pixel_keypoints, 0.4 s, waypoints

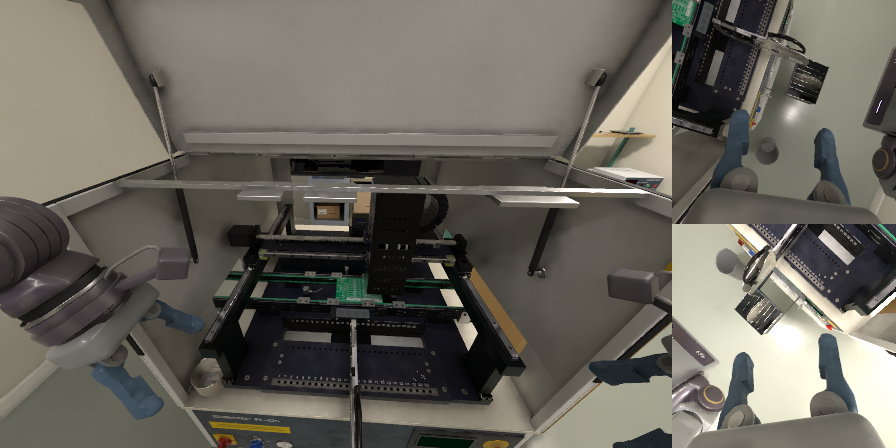R 279 181 218, -34 72 60, 58 -34 74, 72. L -185 153 253, 42 77 48, 4 51 -86, 72. Base. Camera 1546, 0 -87 -50

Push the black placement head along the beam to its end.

R897751610 L253638582322795575365669556
